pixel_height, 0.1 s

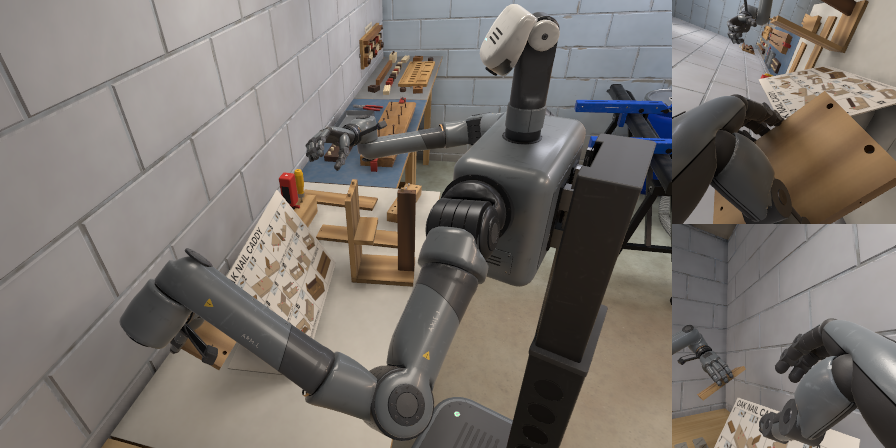R -65 529 1076, -22 41 -88, -71 -69 -14, 46, tips 17 15 124, 26 78 125, 6 78 125, -15 78 121. L -304 582 576, -41 86 30, -39 14 -91, 96, tips 16 18 119, 30 -111 121, 6 -110 124, -18 -109 120. Base. Camera 892, -5 57 82, 100 8 0

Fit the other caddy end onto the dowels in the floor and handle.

R324156366492508496499t500500500i500500500m500499500r500500500 L190302343504500507500t497491502i500512504m500508501r501507502 B500500500
